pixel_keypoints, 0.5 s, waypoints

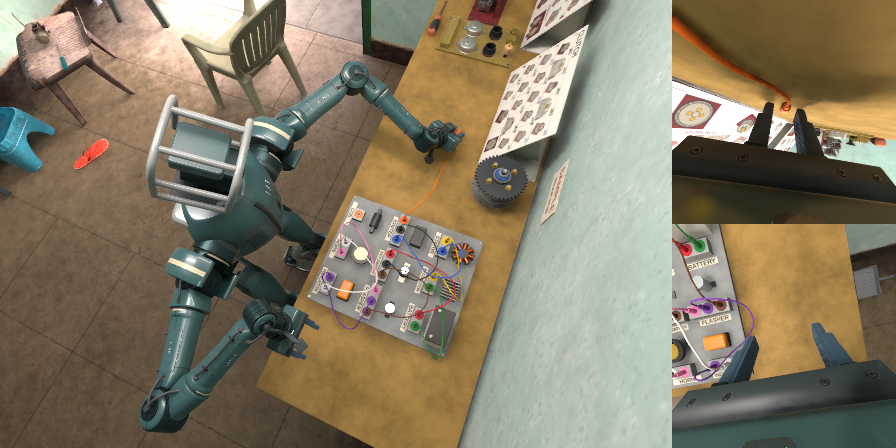R -74 306 1028, 46 48 75, -41 86 -31, 70. L 430 -326 1390, 69 -29 67, -62 -70 34, 28. Base. Camera 1231, -9 -36 -93

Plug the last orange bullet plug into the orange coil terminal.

R445653500 L602370503618361499621365506 B500500500
